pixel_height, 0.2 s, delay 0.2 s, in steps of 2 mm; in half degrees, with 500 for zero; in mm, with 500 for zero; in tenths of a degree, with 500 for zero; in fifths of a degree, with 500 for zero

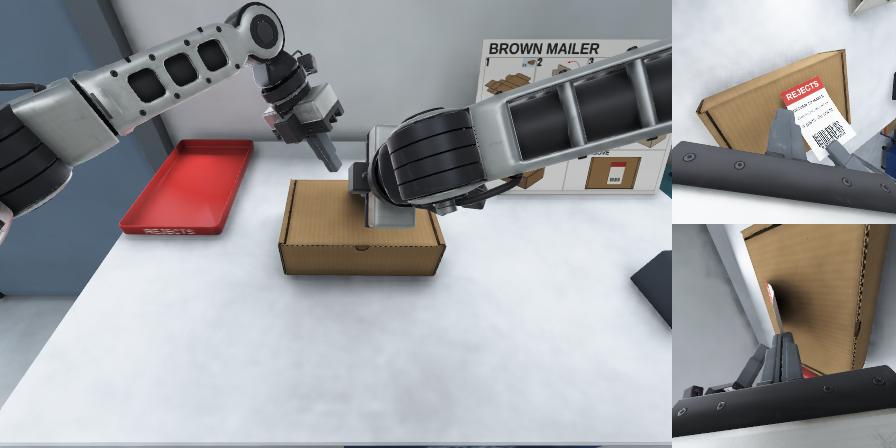R 49 273 344, -13 70 70, -1 71 -71, 0. L -5 282 424, 47 88 -1, 76 -41 -51, 0. Base. Head 0 45. Camera 1221, 0 71 70, 100 0 0

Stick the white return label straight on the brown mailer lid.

R367211456500500500499 L360173460 B500500500
